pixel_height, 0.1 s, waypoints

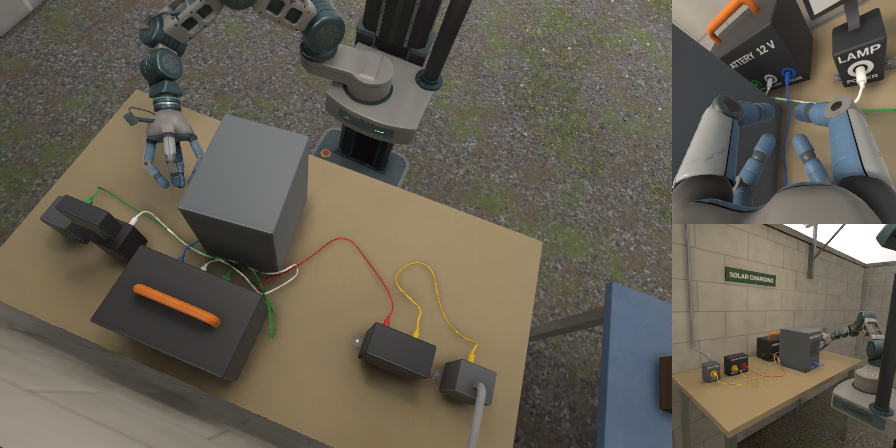R -308 790 468, 16 48 -86, -18 87 45, 40, tips 0 -29 157, 29 0 157, 0 29 158, -29 0 157. Base. Camera 922, 8 90 42, 100 -9 0

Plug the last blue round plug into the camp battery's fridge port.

R179172135505496503500t500500500i500500500m500500500r500500500
